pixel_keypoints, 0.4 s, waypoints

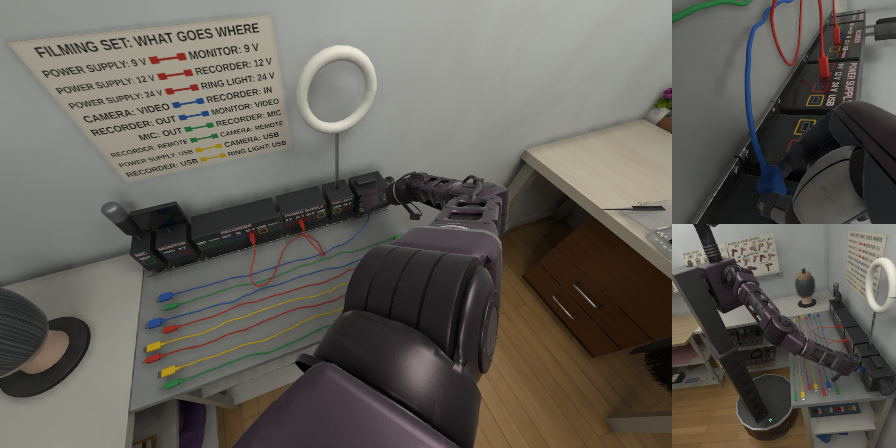R 97 -55 852, -20 3 98, -95 25 -20, 5, tips 13 28 103, 14 54 105, 5 37 53, -8 36 47, -18 35 42. Base. Head -59 52. Camera 697, 0 -61 -79

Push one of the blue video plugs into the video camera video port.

R541468499533472500523475498t501496500i501505500m500500501r500500500l500500500 B500500500
